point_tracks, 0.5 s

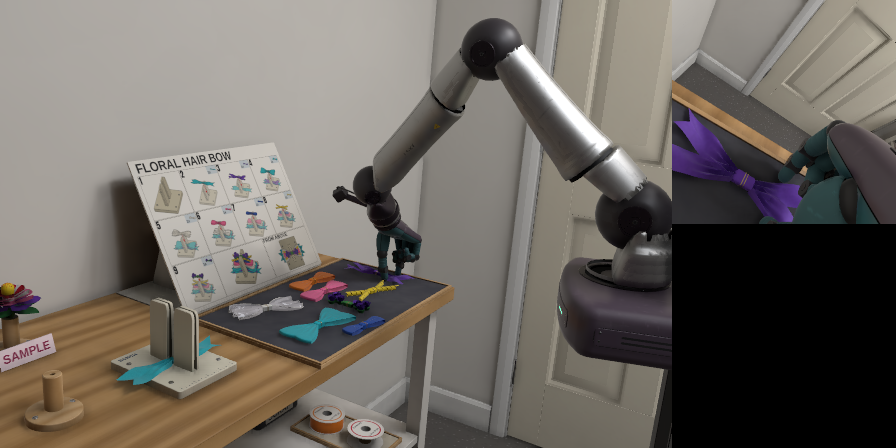R 120 104 1477, -5 97 25, 63 -16 76, 20, tips 15 22 125, 15 72 125, 6 43 74, -10 40 66, -22 39 60. Base. Camera 489, 5 -97 -25
0: (394.7, 217.1, 1.447)
1: (385.3, 273.1, 1.462)
2: (395.9, 269.1, 1.492)
3: (0.015, 0.022, 0.125)
4: (0.015, 0.072, 0.125)
5: (0.006, 0.043, 0.074)
6: (-0.010, 0.040, 0.066)
7: (-0.022, 0.039, 0.060)
base: (0.000, 0.000, 0.000)

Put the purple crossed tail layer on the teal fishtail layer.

0: (394.7, 217.4, 1.447)
1: (387.7, 272.5, 1.468)
2: (393.6, 270.3, 1.485)
3: (0.015, 0.032, 0.123)
4: (0.016, 0.062, 0.124)
5: (0.006, 0.043, 0.071)
6: (-0.010, 0.040, 0.063)
7: (-0.021, 0.039, 0.057)
